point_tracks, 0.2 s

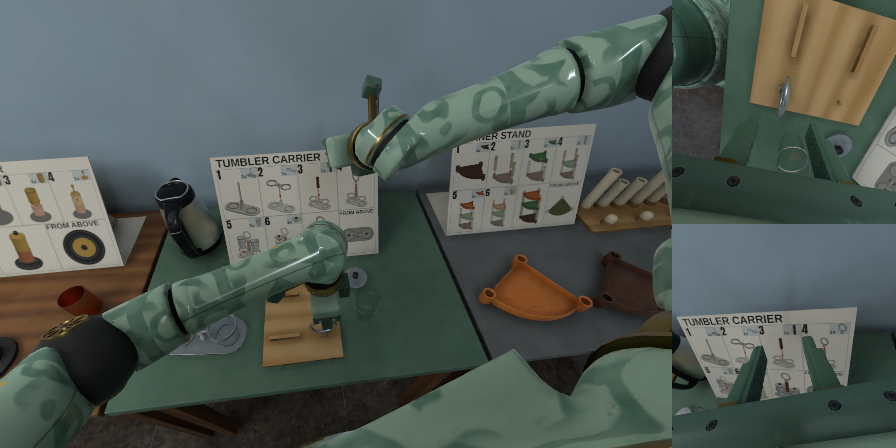R 13 -147 558, -28 -22 93, 94 -25 22, 40. L -21 175 578, 1 65 76, -12 -75 64, 50. Base. Camera 1464, 0 -66 -75
0: (364.5, 145.8, 0.446)
1: (327.0, 150.7, 0.551)
2: (355.8, 144.7, 0.565)
10: (322.1, 279.6, 0.487)
11: (323.0, 293.2, 0.601)
12: (326.4, 326.2, 0.556)
base: (0.000, 0.000, 0.000)

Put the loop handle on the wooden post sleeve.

0: (364.3, 145.8, 0.446)
1: (326.8, 150.7, 0.551)
2: (355.6, 144.7, 0.564)
10: (319.9, 287.8, 0.503)
11: (321.1, 299.3, 0.617)
12: (324.5, 331.9, 0.572)
